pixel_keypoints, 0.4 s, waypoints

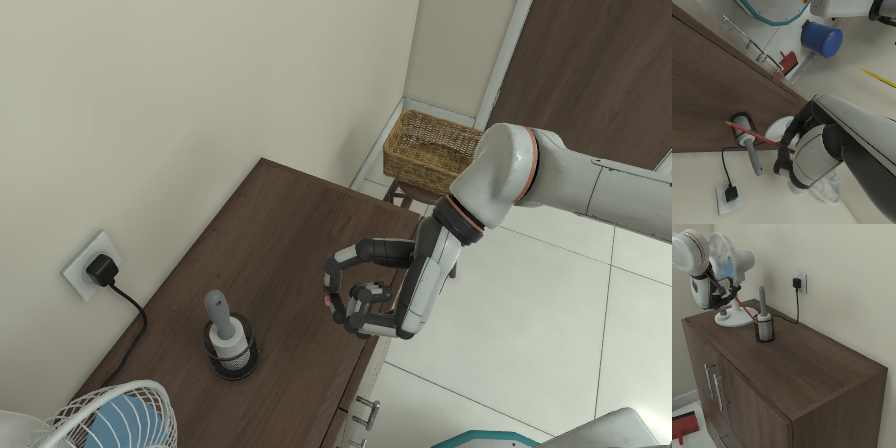R -17 95 627, -95 13 28, 17 98 14, 0, tips 25 56 155, 26 76 156, 9 63 91, -14 60 82, -31 58 74. Camera 797, 3 -60 -80

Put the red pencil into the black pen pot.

R515613468426603473425631453t500502499i500496498m500500501r501500500l501500500
